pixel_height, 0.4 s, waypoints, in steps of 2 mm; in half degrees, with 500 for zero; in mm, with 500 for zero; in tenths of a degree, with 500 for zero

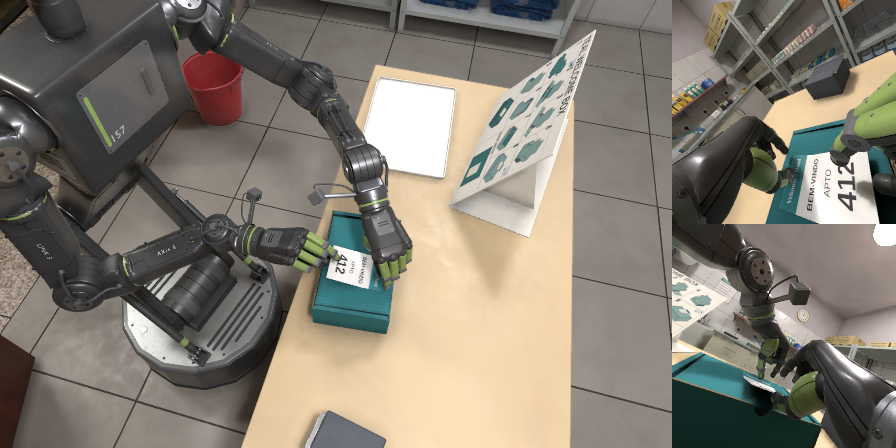R -11 853 484, 82 54 -18, 49 -83 -25, 13, tips 15 27 124, 15 67 125, 6 43 74, -10 40 66, -21 40 59. L 93 865 448, 11 95 -30, -33 32 89, 10, tips 11 -29 124, 16 -65 125, 6 -43 74, -10 -40 66, -22 -39 60. Base. Camera 1759, 0 83 55, 100 0 0

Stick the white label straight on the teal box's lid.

R329258453500500500499t500500500i500500500m500500500r500501499l500500500 L381278440501500500515t499515502i500500500m500500500r500500500l500500500 B500500500
